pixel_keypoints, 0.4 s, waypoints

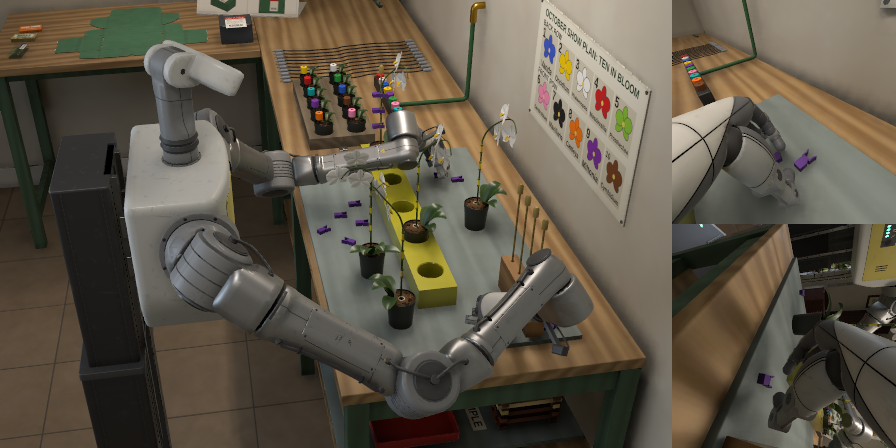R 319 198 1745, 5 21 98, -100 -2 5, 15, tips 16 29 122, 18 72 123, 7 47 81, -11 43 72. L 295 -139 2269, 48 78 40, -19 54 -82, 15, tips 16 -29 122, 18 -72 124, 7 -47 80, -11 -44 72. Base. Camera 1163, -2 -84 -54

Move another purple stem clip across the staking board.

R662633500t500500500i499500500m500500500r500500500 L599378506617439505618429505t500500500i499500500m500500500r500500500 B500500500
